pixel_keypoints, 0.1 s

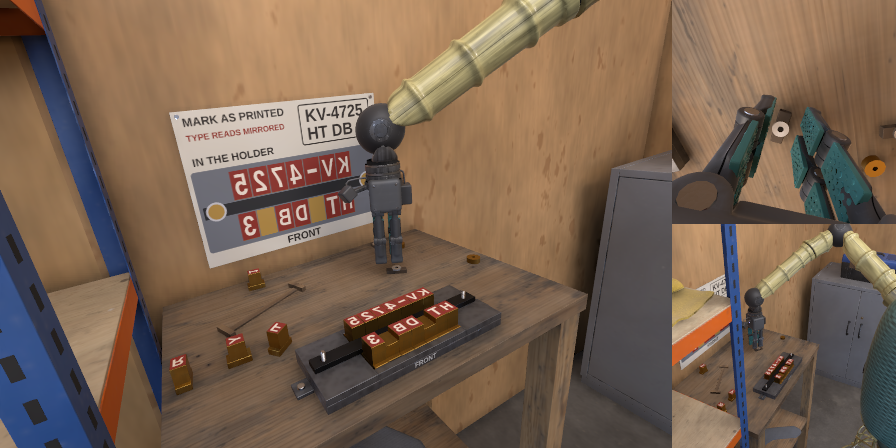R 103 51 649, 11 94 31, 8 -32 94, 28. Base. Camera 316, -11 -94 -32

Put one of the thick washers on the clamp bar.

R548462511551557510551541510 B500500500
